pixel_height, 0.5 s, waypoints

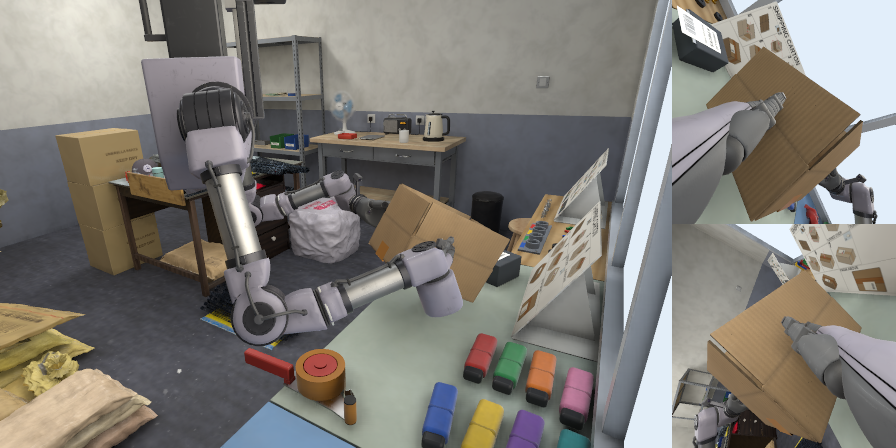R 173 389 876, -48 -9 87, 81 33 48, 30, tips 56 104 74, 30 143 97, 5 155 100, -20 145 98, -44 122 85. L 121 389 1093, -2 -9 -100, -94 -33 5, 29, tips 55 -104 74, 30 -143 97, 5 -152 104, -20 -145 98, -44 -122 86. Base. Camera 646, -1 35 94, 100 3 0

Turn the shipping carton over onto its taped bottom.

R415266209496499521499i500500501m500498499r500500500l500500500 L383233210494502520499t500499500i500500500m500503502r500500500l500501500 B500500500
